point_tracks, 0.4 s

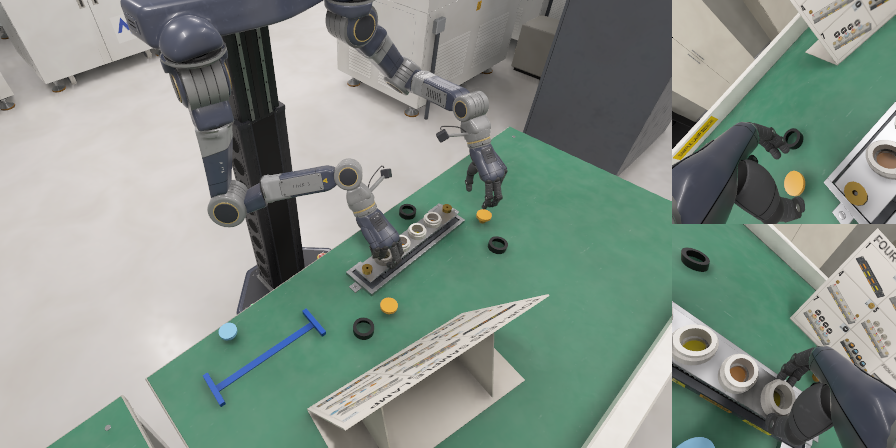R 122 79 1114, 3 69 72, 66 52 -53, 41, tips 16 19 124, 24 75 125, 6 75 125, -10 42 56, -22 42 51. L 384 -77 1175, 3 69 72, -45 -63 63, 59, tips 15 -10 124, 24 -84 125, 6 -84 125, -10 -40 66, -21 -39 59. Base. Camera 906, -3 -69 -72
0: (385.3, 221.2, 1.027)
1: (374.4, 247.3, 1.130)
2: (391.6, 260.8, 1.097)
3: (0.016, 0.019, 0.124)
4: (0.024, 0.075, 0.125)
5: (0.006, 0.075, 0.125)
6: (-0.010, 0.042, 0.056)
7: (-0.022, 0.042, 0.051)
10: (487.3, 158.9, 1.089)
11: (468.1, 186.0, 1.200)
12: (487.1, 203.4, 1.150)
13: (0.015, -0.010, 0.124)
14: (0.024, -0.084, 0.125)
15: (0.006, -0.084, 0.125)
16: (-0.010, -0.040, 0.066)
17: (-0.021, -0.039, 0.059)
base: (0.000, 0.000, 0.000)

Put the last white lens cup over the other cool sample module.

0: (385.4, 221.4, 1.028)
1: (372.9, 246.3, 1.133)
2: (393.2, 262.1, 1.095)
3: (0.016, 0.013, 0.124)
4: (0.024, 0.081, 0.126)
5: (0.006, 0.081, 0.125)
6: (-0.010, 0.042, 0.057)
7: (-0.021, 0.041, 0.052)
10: (487.3, 159.0, 1.089)
11: (468.1, 186.1, 1.200)
12: (487.2, 203.5, 1.151)
16: (-0.010, -0.041, 0.065)
